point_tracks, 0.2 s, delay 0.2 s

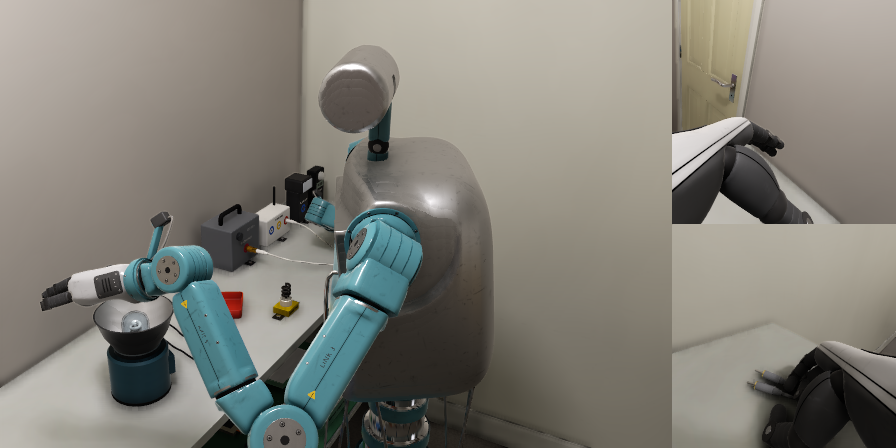R 40 33 2078, -9 41 91, 99 -1 11, 10, tips 17 29 106, 17 66 108, 7 44 75. L -404 106 1106, -46 19 87, 85 -18 49, 96, tips 15 12 123, 21 -106 124, 4 -106 125. Base. Camera 878, 4 -91 -41
0: (352.8, 217.6, 1.969)
1: (343.2, 233.9, 2.076)
2: (353.1, 233.8, 2.079)
3: (0.017, 0.029, 0.106)
4: (0.017, 0.066, 0.108)
5: (0.007, 0.044, 0.075)
10: (97.3, 279.9, 1.002)
11: (121.5, 280.7, 1.135)
12: (47.7, 297.1, 1.077)
13: (0.015, 0.012, 0.123)
14: (0.021, -0.106, 0.124)
15: (0.004, -0.106, 0.125)
base: (0.000, 0.000, 0.000)

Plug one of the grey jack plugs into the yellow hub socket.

0: (352.9, 216.8, 1.968)
1: (343.2, 233.3, 2.075)
2: (353.2, 233.2, 2.079)
4: (0.016, 0.066, 0.108)
5: (0.006, 0.044, 0.075)
10: (97.4, 279.7, 1.002)
11: (121.5, 280.6, 1.135)
12: (47.7, 296.9, 1.078)
